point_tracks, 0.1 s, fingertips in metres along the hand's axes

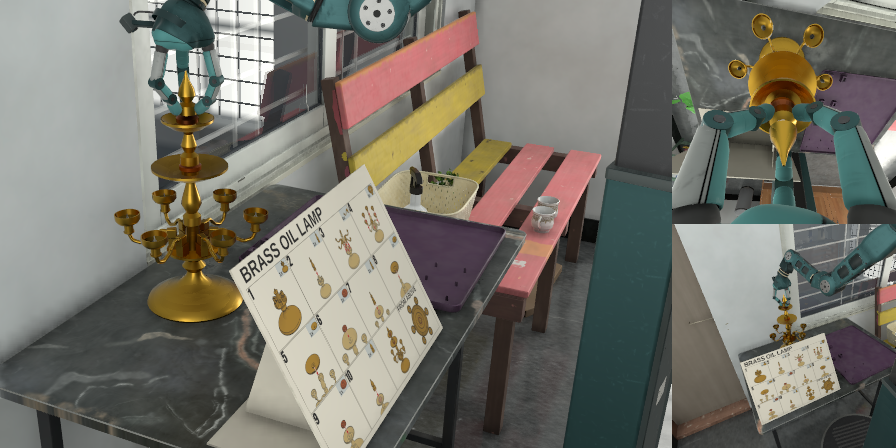R -233 -189 1349, -1 91 41, 72 -28 64, 23, tips 0 -20 152, 17 10 152, -17 10 152. Base. Camera 718, 3 -92 -40
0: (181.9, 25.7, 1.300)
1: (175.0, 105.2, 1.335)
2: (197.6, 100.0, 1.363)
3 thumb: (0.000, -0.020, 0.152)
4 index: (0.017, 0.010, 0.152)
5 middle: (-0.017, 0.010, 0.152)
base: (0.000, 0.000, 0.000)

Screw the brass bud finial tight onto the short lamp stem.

0: (181.6, 25.2, 1.299)
1: (176.9, 102.8, 1.344)
2: (194.9, 101.5, 1.352)
3 thumb: (0.000, -0.009, 0.146)
4 index: (0.002, 0.002, 0.144)
5 middle: (-0.002, 0.001, 0.144)
base: (0.000, 0.000, -0.001)
